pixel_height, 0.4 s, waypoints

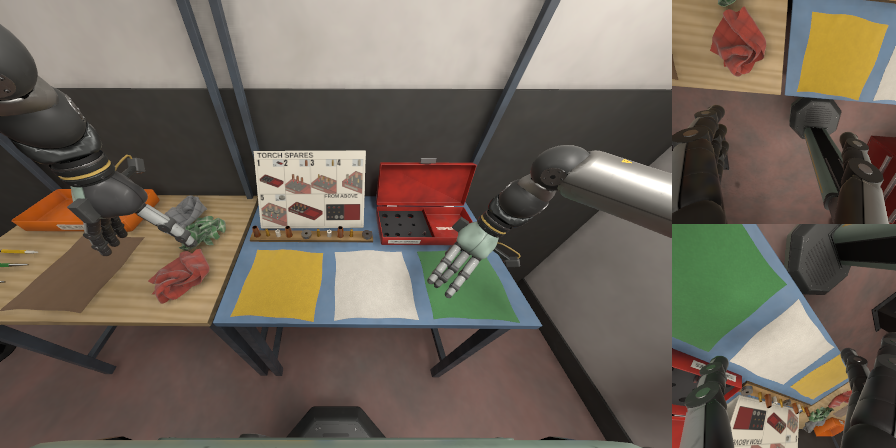R 288 497 337, -36 93 -5, -55 -25 -80, 126, tips 0 -76 145, 23 102 129, 0 74 147, -23 102 129. L -363 333 286, -1 100 0, 100 1 0, 126, tips 0 76 145, 23 -74 147, 0 -74 147, -23 -74 147. Base. Head 0 45. Camera 667, 0 71 70, 100 0 0

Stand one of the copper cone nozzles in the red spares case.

R439260172507476483500t500500500i500500500r500500500 L149240335500500500500
